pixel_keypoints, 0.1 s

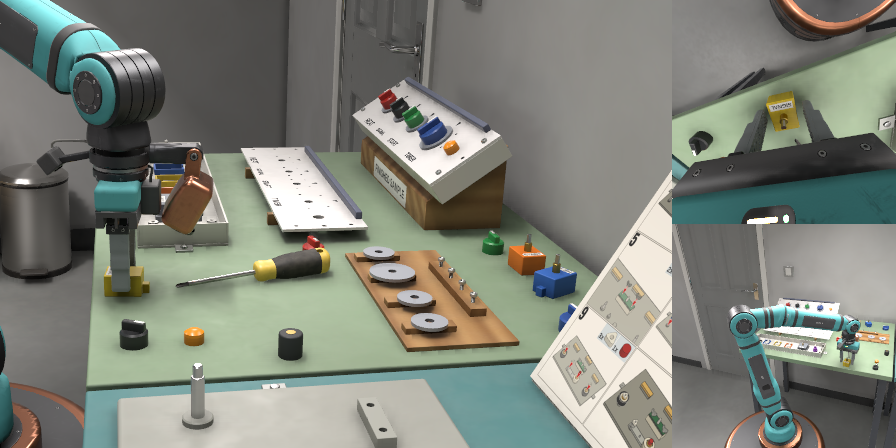R -256 58 1148, -4 95 31, -9 -31 94, 50. Base. Camera 448, 4 -95 -31

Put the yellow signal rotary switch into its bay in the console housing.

R286427500287577516290564483 B500500500
